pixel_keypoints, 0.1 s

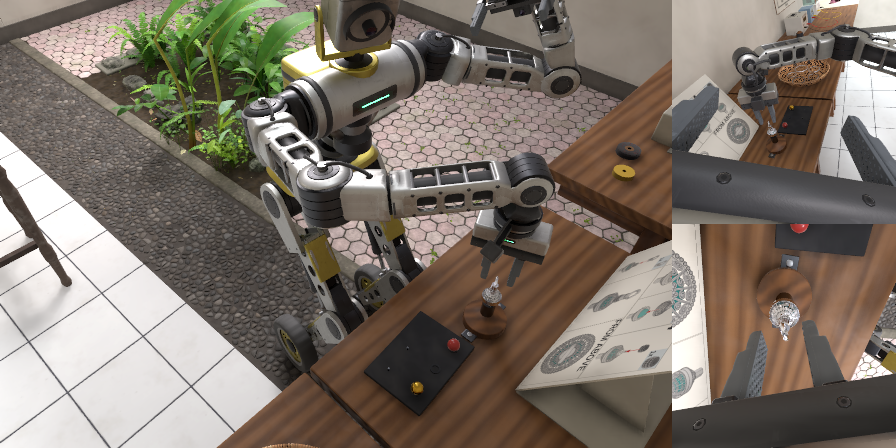R 276 85 879, 2 71 71, -91 -27 30, 33. L 303 -360 915, -38 79 -49, -79 0 61, 110. Base. Camera 835, -2 -70 -71

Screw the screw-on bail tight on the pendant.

R668473485675559480639546486 L683143500 B500500500
